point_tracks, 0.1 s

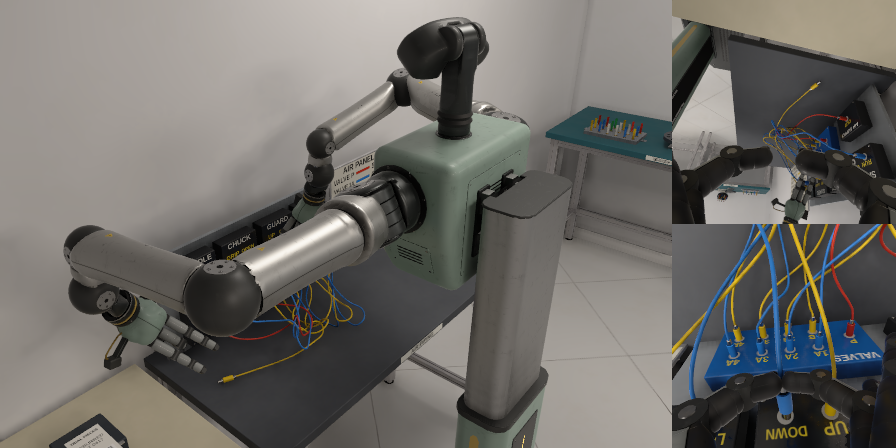R -91 49 1703, -21 77 60, -67 33 -66, 0, tips 0 -11 129, 23 89 140, 0 6 131, -23 78 145. L -316 225 1174, 32 50 80, -84 -24 48, 17, tips 0 18 128, 23 -100 131, 0 -16 131, -23 -100 131. Base. Camera 1077, -2 -88 -47
0: (310.2, 206.6, 1.631)
1: (304.9, 239.4, 1.709)
2: (299.8, 242.0, 1.696)
3: (0.000, -0.011, 0.129)
4: (0.023, 0.089, 0.140)
5: (0.000, 0.006, 0.131)
6: (-0.023, 0.078, 0.145)
10: (134.1, 316.3, 1.078)
11: (163.8, 336.9, 1.183)
12: (177.4, 343.3, 1.165)
13: (0.000, 0.018, 0.128)
14: (0.023, -0.100, 0.131)
15: (0.000, -0.016, 0.131)
16: (-0.023, -0.100, 0.131)
base: (0.000, 0.000, 0.000)

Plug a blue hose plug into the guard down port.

0: (307.4, 208.5, 1.644)
1: (302.0, 240.7, 1.723)
2: (296.9, 243.2, 1.709)
3: (0.000, -0.001, 0.123)
4: (0.023, 0.090, 0.140)
5: (0.000, -0.009, 0.121)
6: (-0.023, 0.079, 0.145)
10: (134.5, 316.1, 1.078)
11: (164.1, 336.6, 1.183)
12: (177.8, 343.0, 1.165)
13: (0.000, 0.018, 0.129)
14: (0.023, -0.104, 0.128)
15: (0.000, -0.017, 0.130)
16: (-0.023, -0.104, 0.128)
